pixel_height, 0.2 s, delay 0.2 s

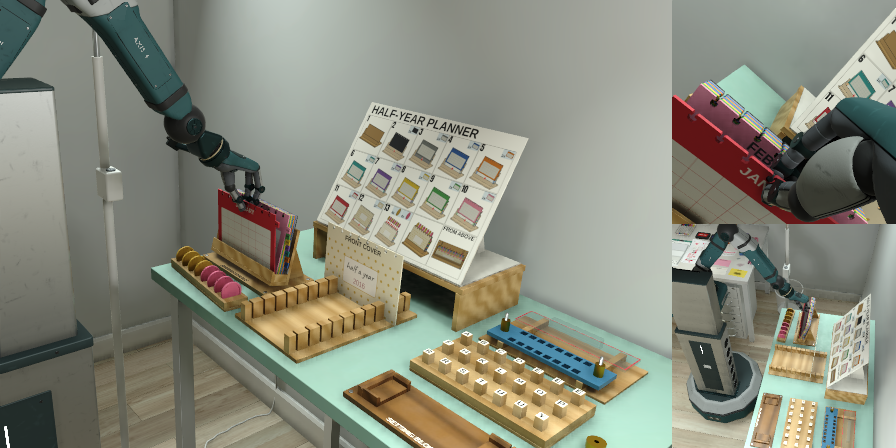R -172 443 1314, 9 99 11, 77 -14 63, 0, tips 15 42 124, 21 53 125, 5 54 124. Base. Camera 603, 2 34 94, 100 -5 0

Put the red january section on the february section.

R244204158500500500500t501509496i499494498m500496499
